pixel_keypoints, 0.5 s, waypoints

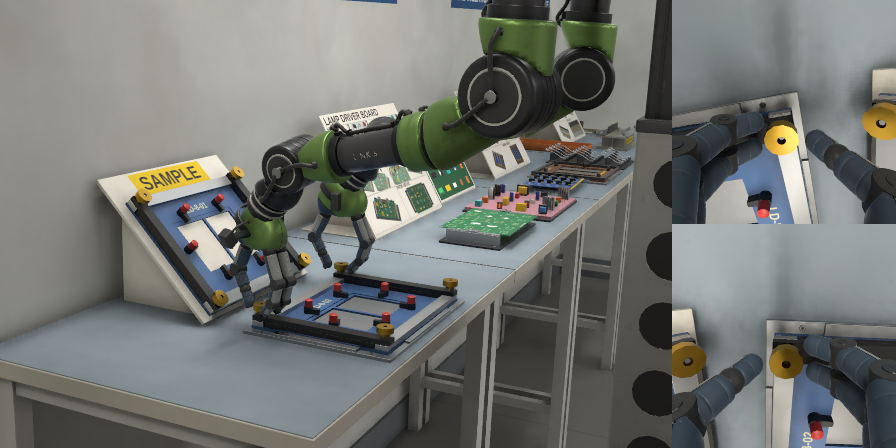R 8 68 1640, -3 97 22, 95 10 -31, 32, tips 0 -25 145, 12 24 147, -12 24 147. L -116 120 1397, -3 97 22, -74 -17 66, 32, tips 0 25 145, 12 -24 146, -12 -24 147. Base. Camera 468, 3 -98 -22

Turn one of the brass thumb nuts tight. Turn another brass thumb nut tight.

R505457500492552499515557501t500505500i500494500m500495500 L426501499415609498435619501t500496500i500504500m500506499 B500500500
